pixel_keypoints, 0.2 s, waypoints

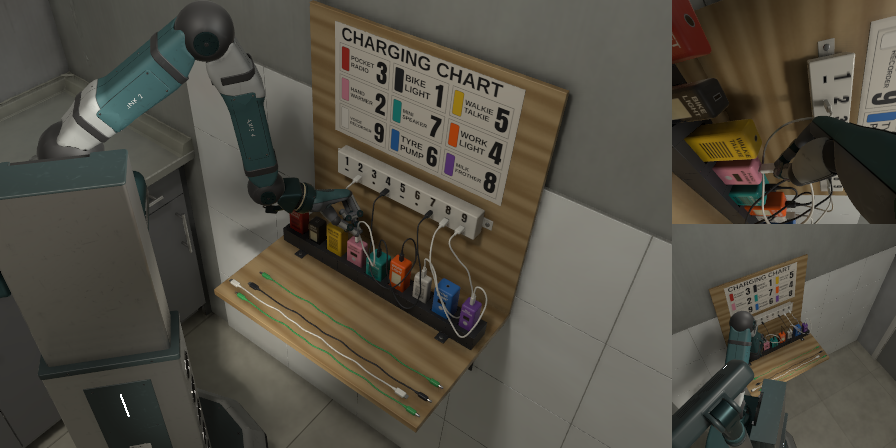R 43 14 1480, 55 78 29, 69 -63 37, 0, tips 12 45 124, 16 54 126, 6 44 64. Base. Camera 1989, 0 -74 -67

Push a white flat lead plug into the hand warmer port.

R488448502514516503520508503t505515494i504480492m500501499 B500500500
